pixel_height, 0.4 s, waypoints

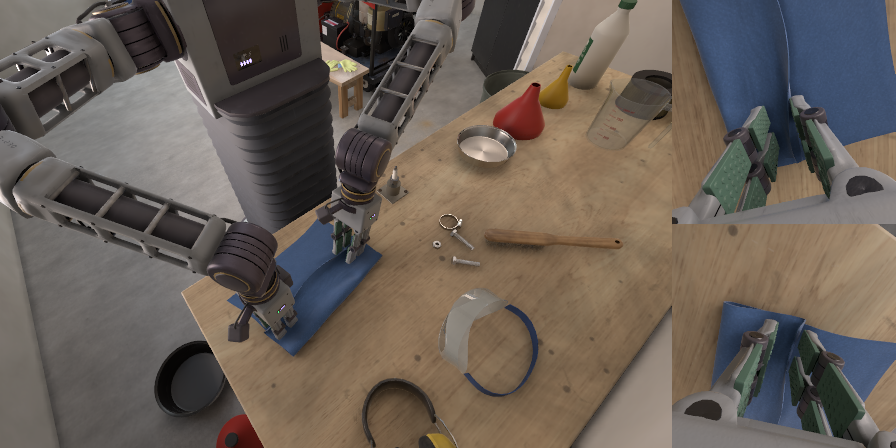R -143 599 224, 0 100 0, -76 0 65, 24. L -5 596 380, -13 98 -16, -76 0 65, 24. Camera 626, -4 80 60, 100 5 0

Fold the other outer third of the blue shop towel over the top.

R268310026500500500504 L339240029500500500505
